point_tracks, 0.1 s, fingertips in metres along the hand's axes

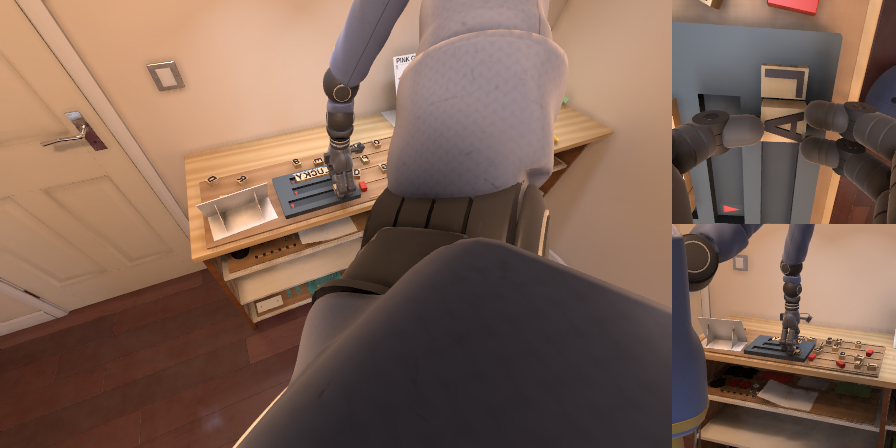R 10 -128 946, -1 62 79, 37 73 -57, 28, tips 0 -27 158, 15 24 160, -15 24 160. Base. Head -59 51. Camera 707, 0 -63 -78
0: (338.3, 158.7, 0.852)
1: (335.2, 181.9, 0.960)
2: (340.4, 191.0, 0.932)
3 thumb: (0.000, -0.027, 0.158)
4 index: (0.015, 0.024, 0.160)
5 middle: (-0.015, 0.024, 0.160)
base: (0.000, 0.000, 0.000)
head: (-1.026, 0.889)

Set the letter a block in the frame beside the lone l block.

0: (339.2, 159.1, 0.855)
1: (336.8, 183.6, 0.959)
2: (340.4, 189.9, 0.939)
3 thumb: (0.000, -0.024, 0.157)
4 index: (0.015, 0.023, 0.159)
5 middle: (-0.015, 0.022, 0.159)
head: (-1.024, 0.889)
